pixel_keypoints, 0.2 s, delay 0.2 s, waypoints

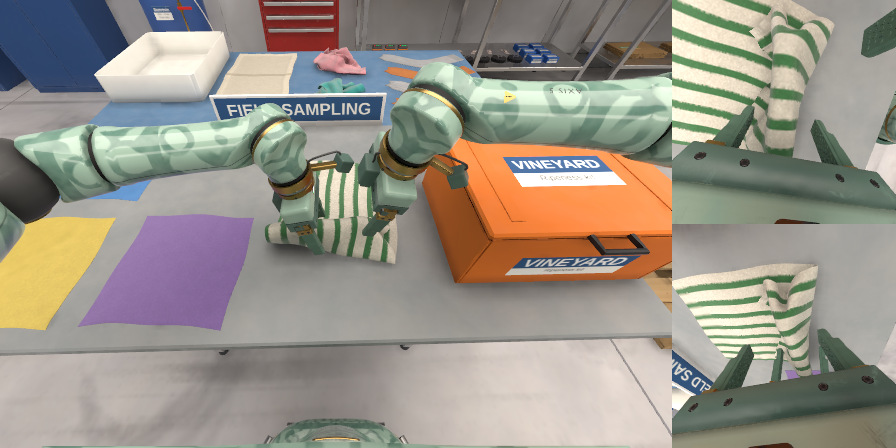R 57 -34 469, -24 42 87, 0 90 -44, 90. L -34 11 518, 25 60 76, 1 78 -62, 80. Base. Head 0 52. Camera 471, 0 -62 -78

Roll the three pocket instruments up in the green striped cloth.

R566438465532441476536536492 L465459542485547542486491530 B500500500 E502500
